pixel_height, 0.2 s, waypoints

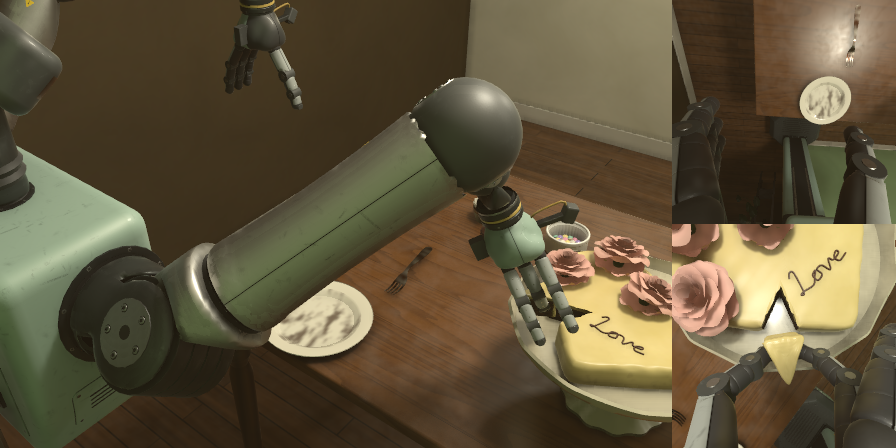R 273 667 775, 42 91 -7, 2 -9 -100, 24, tips 0 -21 145, 23 98 133, 0 20 147, -23 99 133. L -147 496 1165, 0 100 0, 77 0 -64, 126, tips 0 76 145, 23 -74 147, 0 -74 147, -23 -74 147. Camera 891, -2 56 83, 100 4 0

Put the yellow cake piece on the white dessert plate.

R527290226500487500499t500500500i500502498m500499500r500499500 L265090395500500500500
